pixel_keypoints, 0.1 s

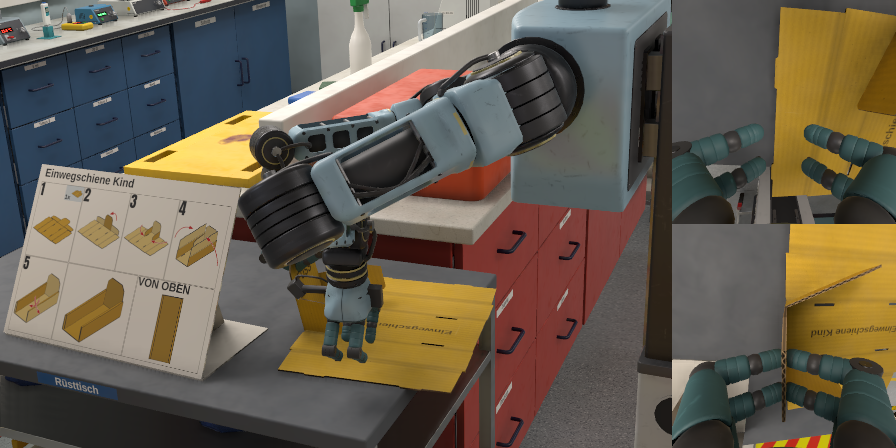R -57 81 1625, 21 93 29, 93 -10 -37, 0, tips 19 -5 108, 19 7 108, -19 6 108, -19 -6 108. L 29 197 1438, 9 89 45, 26 -46 85, 34, tips 19 25 109, 19 -25 110, -19 -25 110, -19 25 109. Base. Camera 723, -5 -94 -34

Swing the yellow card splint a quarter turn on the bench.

R444474494455575495466573495t500512488i500482482m500482482r500519481 L511592500523678501514711499t500500501i500500500m500500500r500500500
